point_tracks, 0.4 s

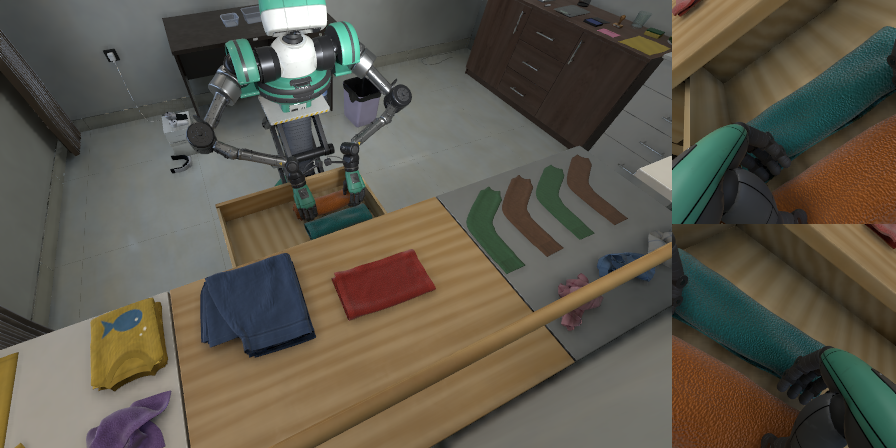R -107 -59 1334, 1 45 89, 41 81 -41, 46, tips 15 15 124, 21 76 125, 4 76 125, -12 76 122, -28 78 109. L 52 -112 1376, -16 51 84, -41 -81 42, 45, tips 15 -15 125, 21 -76 125, 4 -76 126, -13 -76 122, -28 -77 110. Base. Camera 1738, 1 -61 -80
0: (307.0, 194.0, 1.226)
1: (306.7, 202.9, 1.347)
2: (312.6, 215.3, 1.320)
3: (0.015, 0.015, 0.124)
4: (0.021, 0.076, 0.125)
5: (0.004, 0.076, 0.125)
6: (-0.012, 0.076, 0.122)
7: (-0.028, 0.078, 0.109)
10: (352.7, 180.2, 1.275)
11: (343.8, 191.6, 1.390)
12: (350.2, 203.3, 1.362)
13: (0.015, -0.015, 0.125)
14: (0.021, -0.076, 0.125)
15: (0.004, -0.076, 0.126)
16: (-0.013, -0.076, 0.122)
17: (-0.028, -0.077, 0.110)
base: (0.000, 0.000, 0.000)

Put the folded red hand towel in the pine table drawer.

0: (305.5, 183.4, 1.181)
1: (305.8, 194.9, 1.300)
2: (311.6, 206.5, 1.273)
3: (0.014, 0.018, 0.124)
5: (0.004, 0.075, 0.125)
10: (352.7, 169.5, 1.230)
11: (344.1, 183.3, 1.343)
12: (350.4, 194.5, 1.315)
13: (0.014, -0.018, 0.125)
16: (-0.013, -0.075, 0.122)
17: (-0.028, -0.078, 0.110)
